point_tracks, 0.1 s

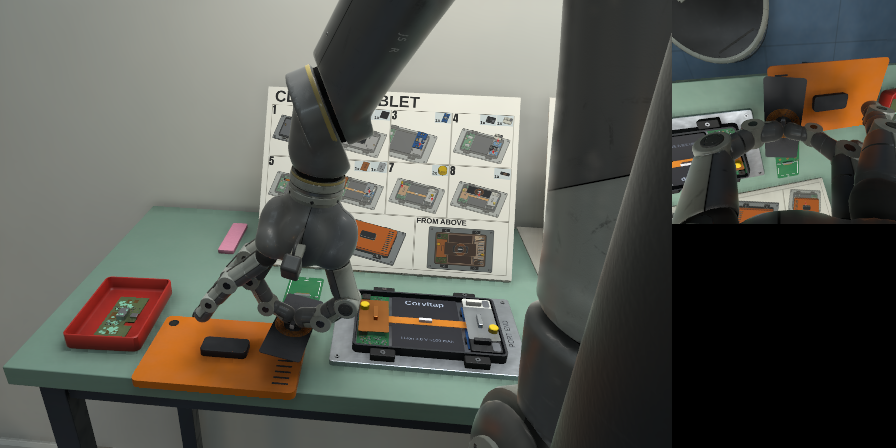R -53 120 670, -17 86 48, -96 -25 10, 0, tips 0 -13 158, 30 106 170, 0 9 160, -30 106 170. Base. Camera 476, 2 -89 -46
0: (306.2, 237.2, 0.613)
1: (299.8, 321.0, 0.669)
2: (284.5, 316.8, 0.671)
3: (0.000, -0.013, 0.158)
4: (0.030, 0.106, 0.170)
5: (0.000, 0.009, 0.160)
6: (-0.030, 0.106, 0.170)
base: (0.000, 0.000, 0.000)

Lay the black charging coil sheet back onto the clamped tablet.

0: (325.5, 234.2, 0.619)
1: (319.5, 318.2, 0.674)
2: (305.4, 312.3, 0.680)
3: (0.000, -0.006, 0.154)
4: (0.030, 0.098, 0.175)
5: (0.000, -0.002, 0.154)
6: (-0.030, 0.098, 0.175)
